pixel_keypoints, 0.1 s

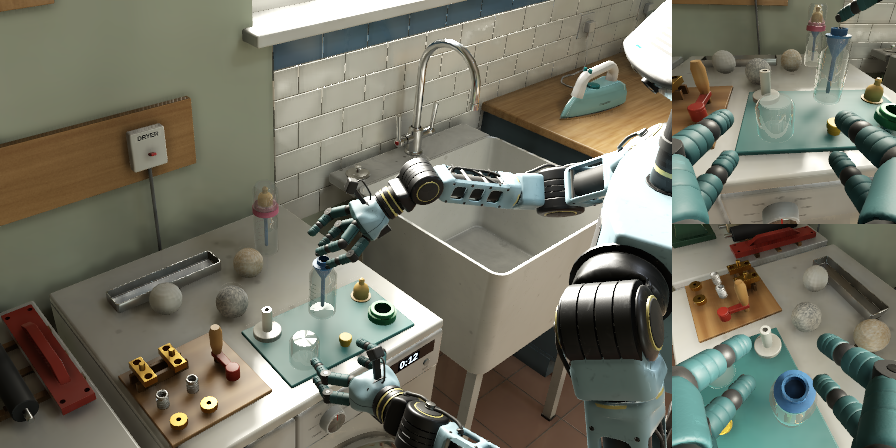R -23 42 1318, -82 55 15, -22 -54 81, 48, tips 19 -32 131, 19 33 131, -19 32 131, -19 -32 131. L 9 239 1196, -53 -29 79, 84 -28 46, 75, tips 19 46 131, 19 -46 131, -19 -46 131, -19 46 131. Base. Camera 1785, 3 -84 -55

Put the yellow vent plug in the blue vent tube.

R549489471501560473492531470t500501500i500500500m500500500r500500500 L544756500528689501480721499t500500500i500499500m500499500r500501500 B500500500
